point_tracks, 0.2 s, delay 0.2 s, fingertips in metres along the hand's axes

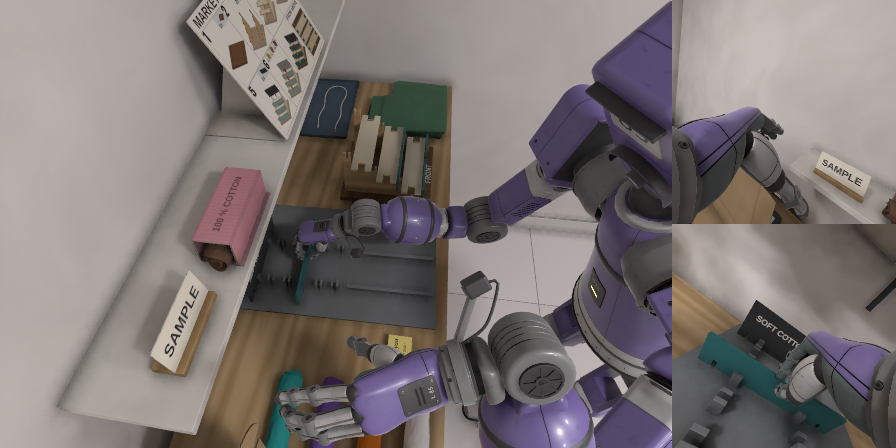R -79 82 1187, -24 58 78, -96 -26 -10, 1, tips 15 38 124, 23 54 125, 7 54 125, -10 40 61. L -14 170 519, -70 6 71, 65 -37 67, 96, tips 15 12 123, 21 -106 124, 4 -106 125, -13 -107 122. Base. Camera 1026, -5 -63 -77
0: (314.5, 228.0, 1.093)
1: (309.1, 254.9, 1.188)
2: (301.3, 252.9, 1.186)
3 thumb: (0.015, 0.038, 0.124)
4 index: (0.023, 0.054, 0.125)
5 middle: (0.007, 0.054, 0.125)
6 ring: (-0.010, 0.040, 0.061)
10: (407.6, 392.1, 0.433)
11: (353.7, 342.4, 0.557)
12: (286.5, 402.3, 0.480)
13 thumb: (0.015, 0.012, 0.123)
14 index: (0.021, -0.106, 0.124)
15 middle: (0.004, -0.106, 0.125)
16 ring: (-0.013, -0.107, 0.122)
base: (0.000, 0.000, 0.000)

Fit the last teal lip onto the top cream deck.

0: (309.0, 218.3, 1.072)
1: (309.0, 247.4, 1.167)
2: (301.4, 245.9, 1.167)
3 thumb: (0.017, 0.052, 0.118)
4 index: (0.022, 0.046, 0.122)
5 middle: (0.006, 0.046, 0.121)
6 ring: (-0.010, 0.041, 0.058)
10: (407.5, 392.2, 0.433)
11: (353.7, 342.5, 0.557)
12: (286.5, 402.4, 0.480)
